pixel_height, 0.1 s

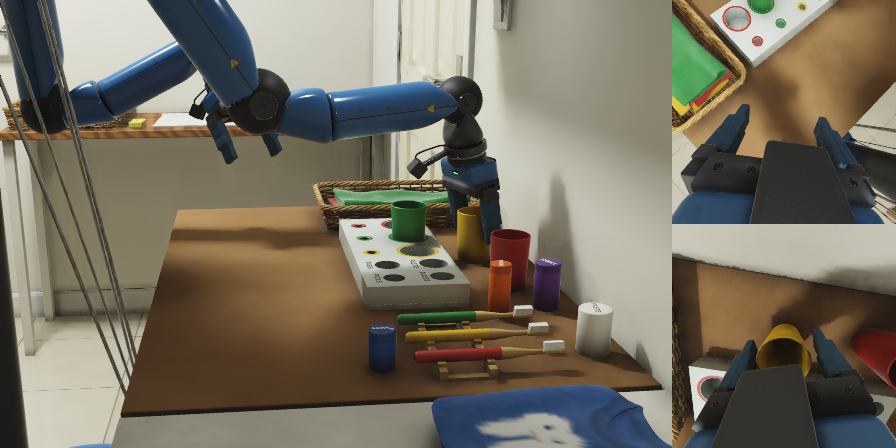R 237 391 1358, 19 98 9, 44 0 -90, 79. L -152 291 1517, 40 82 -41, -71 -1 -70, 94. Base. Camera 447, 0 27 96, 100 0 0

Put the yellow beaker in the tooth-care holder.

R476228055500500500495 B500500500
